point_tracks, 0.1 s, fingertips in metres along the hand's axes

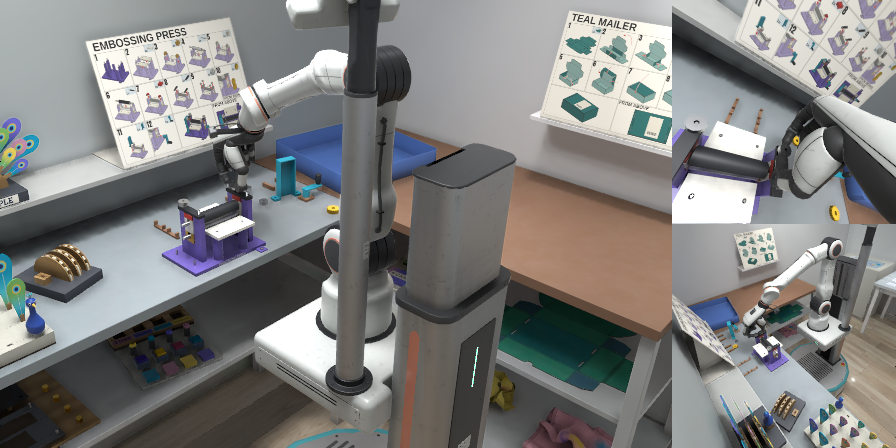R -263 -92 1810, -2 88 47, -53 -41 74, 10, tips 24 44 154, 26 85 156, 9 64 90, -15 61 80, -31 59 73. Base. Camera 889, 2 -89 -46
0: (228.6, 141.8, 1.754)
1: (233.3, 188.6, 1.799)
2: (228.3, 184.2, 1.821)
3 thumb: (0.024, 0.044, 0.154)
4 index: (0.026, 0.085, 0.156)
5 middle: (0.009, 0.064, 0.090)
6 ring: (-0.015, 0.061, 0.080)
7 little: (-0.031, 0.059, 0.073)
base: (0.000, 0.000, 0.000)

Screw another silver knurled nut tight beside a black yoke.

0: (228.5, 142.3, 1.755)
1: (232.6, 188.4, 1.802)
2: (229.6, 185.5, 1.818)
3 thumb: (0.025, 0.052, 0.152)
4 index: (0.027, 0.078, 0.153)
